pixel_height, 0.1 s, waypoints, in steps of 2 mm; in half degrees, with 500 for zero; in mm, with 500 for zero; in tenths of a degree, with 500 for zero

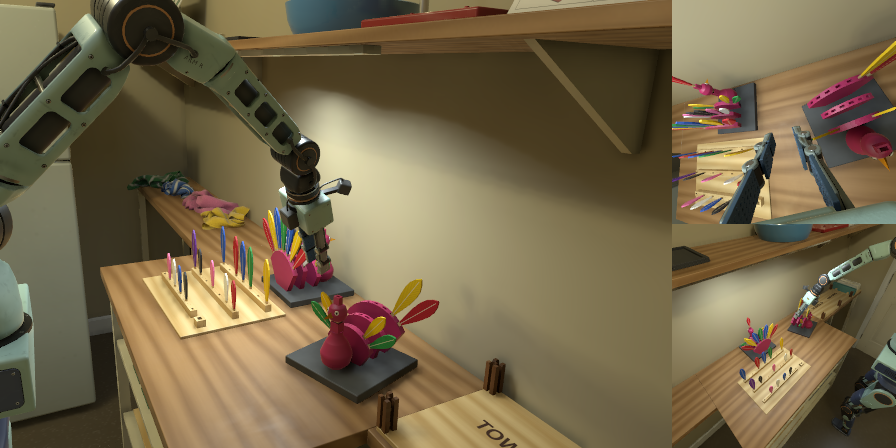R -28 381 1067, 14 87 47, 60 30 -74, 33. Base. Camera 1436, 1 27 96, 100 -3 0

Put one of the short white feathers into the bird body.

R296255525492503497500 B500500500
